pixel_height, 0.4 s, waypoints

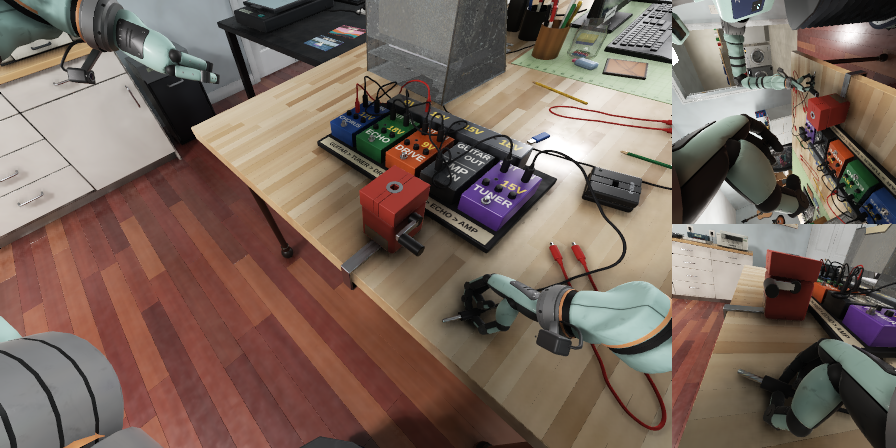R 160 483 200, -55 83 -9, -16 0 99, 4, tips 14 24 90, 16 45 91, 5 37 61. L -203 182 450, 54 64 55, -72 1 70, 20, tips 13 -17 91, 14 -62 92, 5 -37 62. Base. Head 28 38. Camera 482, -8 76 64, 99 11 0

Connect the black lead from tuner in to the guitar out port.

R469308015500500500496t502515494i503485491m500500496 L211075300500500500499t500500500i500500500m500500500 B500500500
